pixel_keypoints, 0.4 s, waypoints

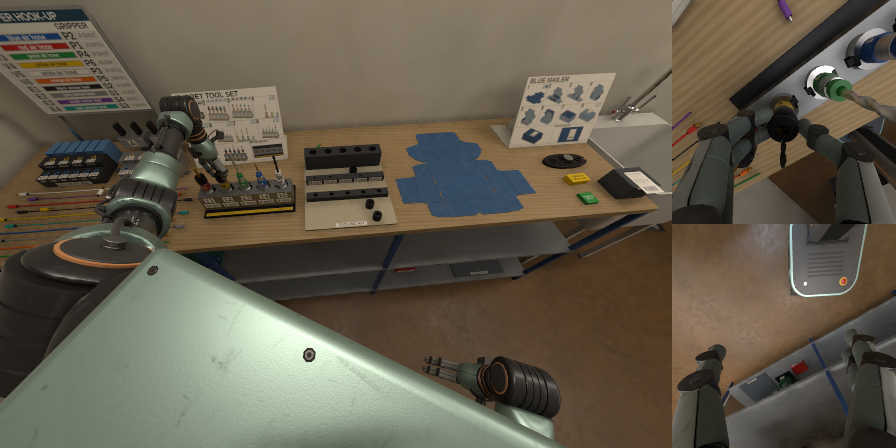R 308 394 567, 0 54 84, -91 -35 23, 126, tips 0 -75 146, 12 74 147, -12 74 147. L -416 -178 799, 0 54 84, 84 46 -30, 26, tips 0 23 145, 12 -20 146, -12 -21 146. Base. Head 24 57. Camera 737, 0 -55 -84

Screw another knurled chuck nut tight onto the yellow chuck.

R645733500t500500500i500500500m500500500 L366382499383429498384420501t500476490i500518493m500520493 B500500500 E500500
